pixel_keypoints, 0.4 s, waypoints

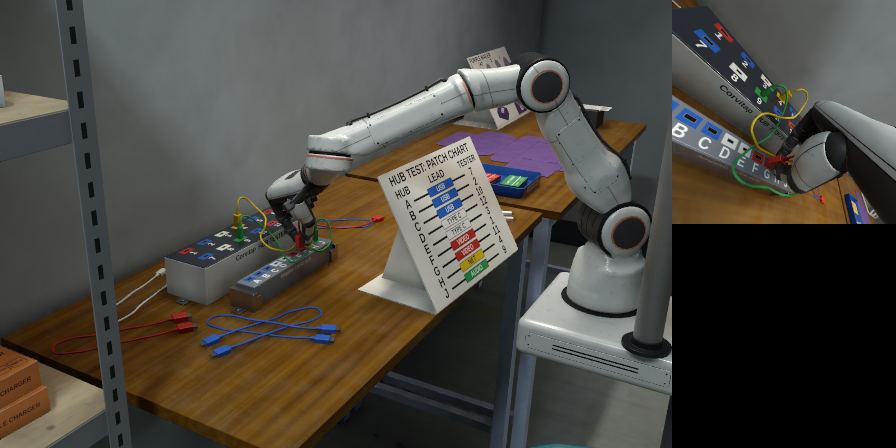R -80 26 1616, 17 75 64, -73 -35 59, 0, tips 18 51 176, 23 77 178, 9 64 89, -14 61 79, -31 60 72. Base. Camera 1560, 1 -93 -36

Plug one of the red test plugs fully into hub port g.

R460443514466520500460515501t505516495i503484494m500500500r500500500l501500500
